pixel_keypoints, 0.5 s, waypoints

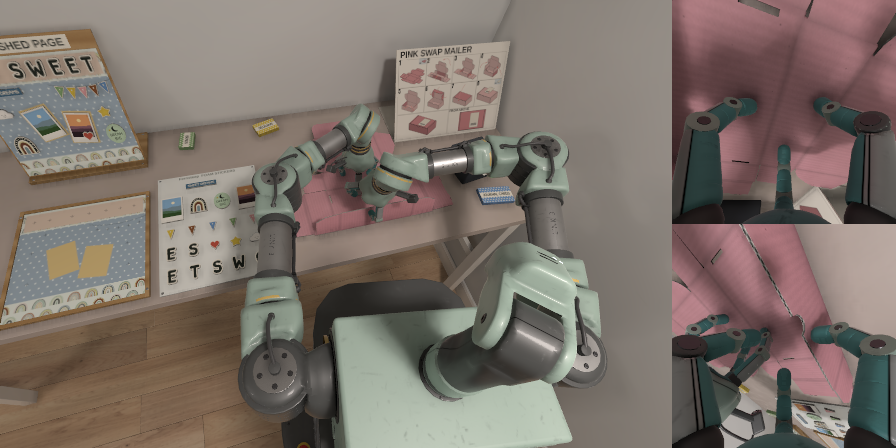R 87 -71 933, -16 17 97, -71 66 -23, 60, tips 0 -36 138, 36 20 138, -32 18 138. L 63 -140 1032, 1 44 90, -88 -42 21, 74, tips 0 46 147, 37 -21 146, -40 -23 146. Base. Camera 822, 7 -52 -85

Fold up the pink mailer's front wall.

R537437543534441536517464540t500500500i487493497m500500499 L521401514504425515533446514t500500500i513491503m500499500 B500500500
